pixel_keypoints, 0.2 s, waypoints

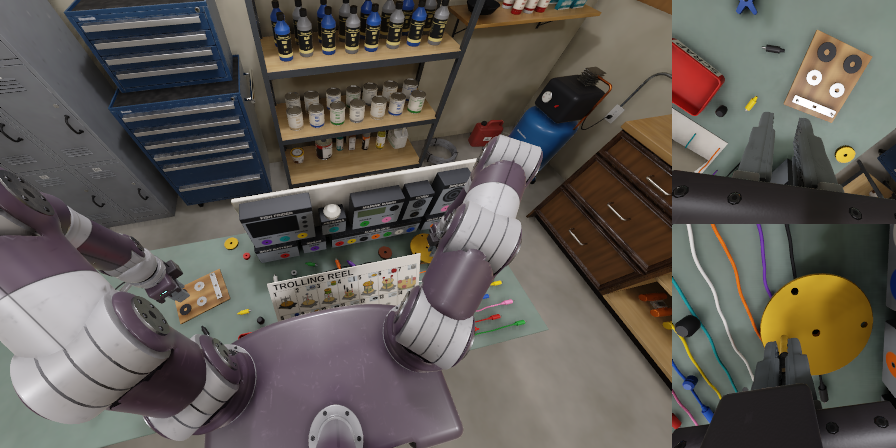R 349 97 904, 1 54 84, -16 -83 53, 9. L -411 179 666, -1 54 84, -67 -62 40, 22. Base. Camera 897, 0 -54 -84

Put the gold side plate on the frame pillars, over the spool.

R604506447593536456590530450 L316575499341591500347609500 B500500500
